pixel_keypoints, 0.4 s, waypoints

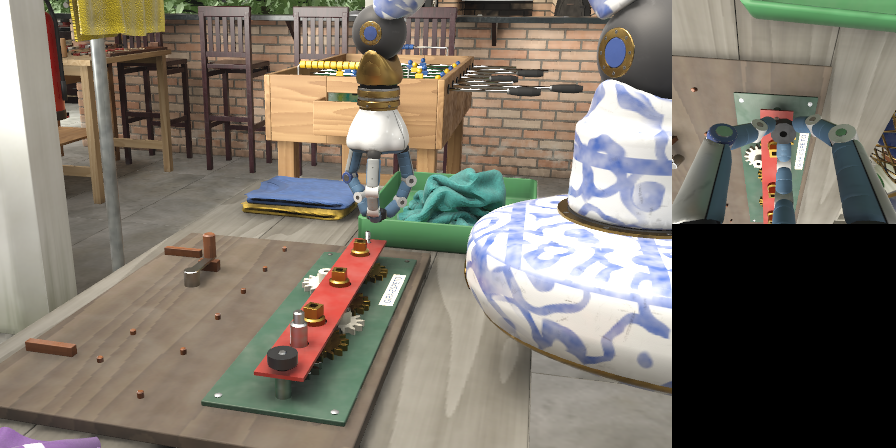R 60 -21 1049, 0 95 31, 75 20 -63, 23, tips 0 -19 146, 17 10 146, -17 10 146. Base. Camera 397, 0 -95 -30

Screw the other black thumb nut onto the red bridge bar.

R533364495522483488539487501t500513494i484490491m516491491
